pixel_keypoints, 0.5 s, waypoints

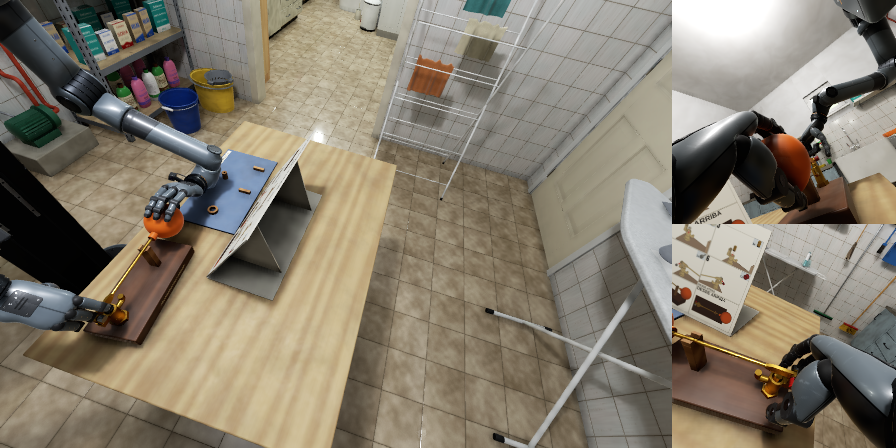R -506 170 575, -6 39 92, 94 32 -8, 32, tips 17 13 124, 26 79 124, 6 44 75, -13 40 67. L -454 -13 730, -25 92 -31, -20 26 94, 82, tips 17 1 124, 28 -96 125, 6 -100 124, -17 -94 121. Base. Camera 1510, 13 -61 -78

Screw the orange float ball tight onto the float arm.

R200610499243614501267629500t499500500i500500500m500501499r500501499 L336437524346500486310488535t500489501i500507501m500506500r500502500 B500500500
